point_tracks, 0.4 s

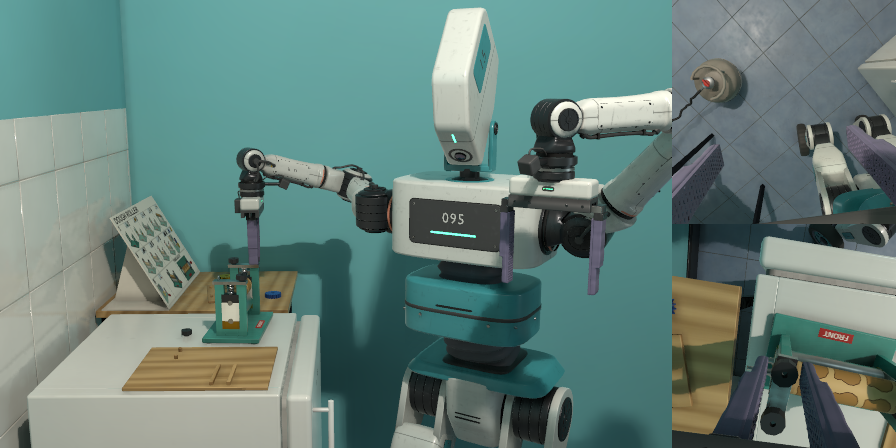R -214 89 1924, 2 98 18, 0 18 -98, 34. L 344 91 1180, 1 98 18, -83 -9 55, 128. Base. Camera 607, -1 -98 -18
0: (251.8, 212.0, 1.902)
1: (254.7, 254.6, 1.950)
2: (252.4, 259.3, 1.898)
10: (551.2, 205.8, 1.159)
11: (504.0, 273.2, 1.221)
12: (594.9, 285.6, 1.140)
base: (0.000, 0.000, 0.000)

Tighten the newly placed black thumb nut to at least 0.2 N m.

0: (252.1, 212.0, 1.901)
1: (253.7, 256.0, 1.934)
2: (253.6, 257.8, 1.914)
10: (551.2, 205.9, 1.158)
11: (504.0, 273.3, 1.221)
12: (594.9, 285.7, 1.140)
